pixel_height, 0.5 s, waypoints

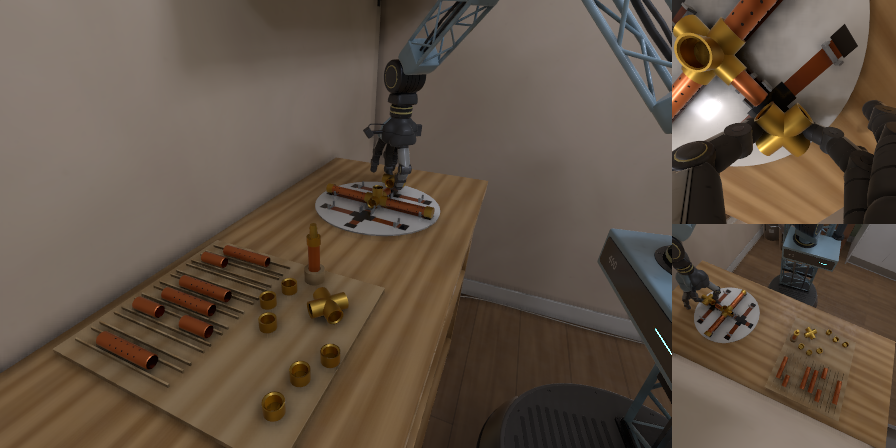R 172 387 1023, -1 100 2, -23 -3 97, 43, tips 0 -36 175, 30 95 176, 0 31 178, -30 95 176. Base. Camera 437, 0 47 88, 100 -1 0

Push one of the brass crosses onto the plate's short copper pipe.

R393182031500500500487t500502500i500501500m500497500r500500500 B500500500
